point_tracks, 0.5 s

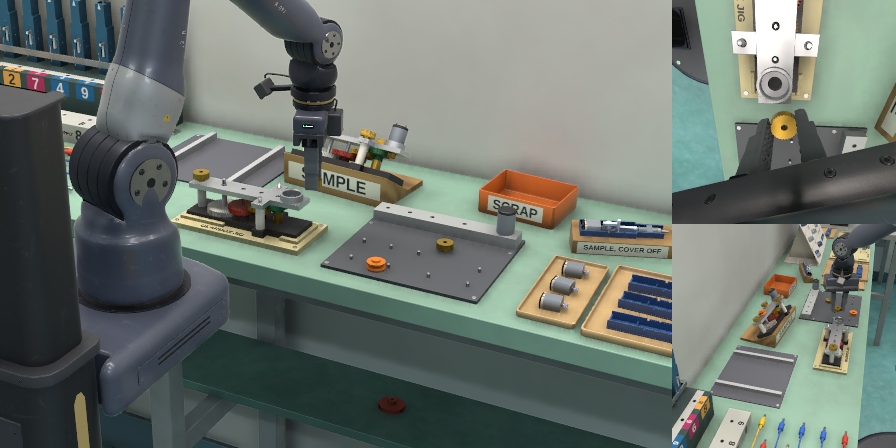R -36 -72 1764, -1 91 42, 12 -42 90, 26. Base. Camera 782, 1 -91 -42
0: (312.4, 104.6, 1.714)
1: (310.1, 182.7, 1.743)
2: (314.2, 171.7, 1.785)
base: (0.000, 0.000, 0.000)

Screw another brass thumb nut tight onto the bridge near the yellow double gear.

0: (274.7, 93.4, 1.748)
1: (278.3, 166.9, 1.790)
2: (272.4, 162.9, 1.806)
